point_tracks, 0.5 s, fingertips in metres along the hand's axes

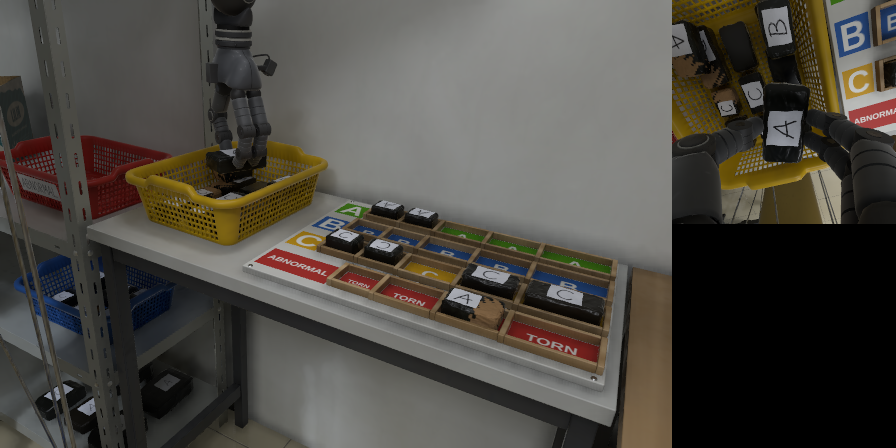R -180 -132 946, -5 92 39, 64 33 -69, 48, tips 0 -36 176, 15 34 178, -15 34 178. Base. Camera 398, 5 -92 -39
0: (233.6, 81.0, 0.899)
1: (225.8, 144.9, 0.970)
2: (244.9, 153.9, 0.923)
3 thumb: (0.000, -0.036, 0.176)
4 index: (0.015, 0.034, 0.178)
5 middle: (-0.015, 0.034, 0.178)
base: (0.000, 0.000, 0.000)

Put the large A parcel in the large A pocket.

0: (306.1, 89.5, 0.874)
1: (298.3, 155.0, 0.944)
2: (309.7, 163.5, 0.900)
3 thumb: (0.000, -0.028, 0.175)
4 index: (0.015, 0.028, 0.177)
5 middle: (-0.015, 0.028, 0.177)
